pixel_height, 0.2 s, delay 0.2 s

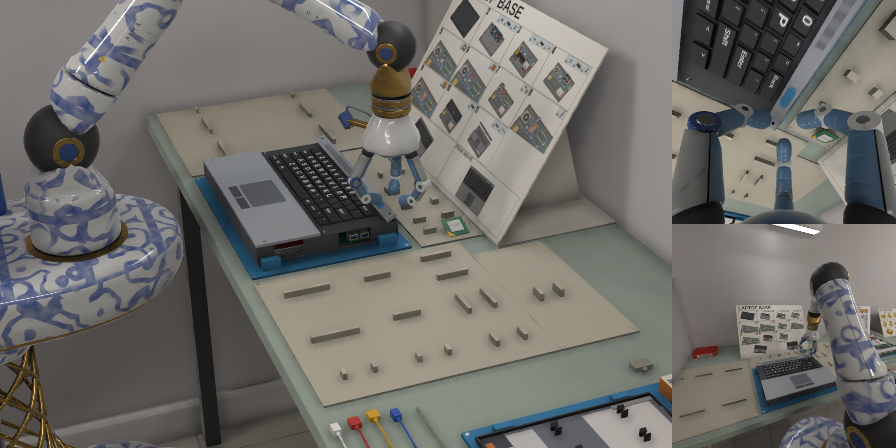R 62 780 1570, -1 100 -1, 94 1 33, 32, tips 0 -24 133, 21 12 132, -21 12 132. Base. Camera 832, -1 46 89, 100 3 0

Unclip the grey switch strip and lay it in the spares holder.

R390207041507500482506t500497500i503502500m497501500 B500500500
